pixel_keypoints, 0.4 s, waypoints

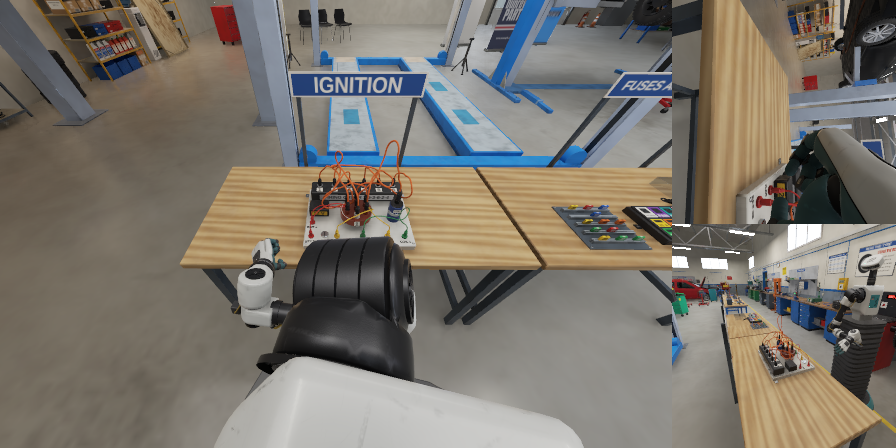R -185 104 728, 41 8 91, -68 -64 36, 13, tips 17 27 107, 17 67 108, 7 44 74, -10 40 66, -21 39 59. Base. Head -78 48. Camera 745, 0 -67 -74

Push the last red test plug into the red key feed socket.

done
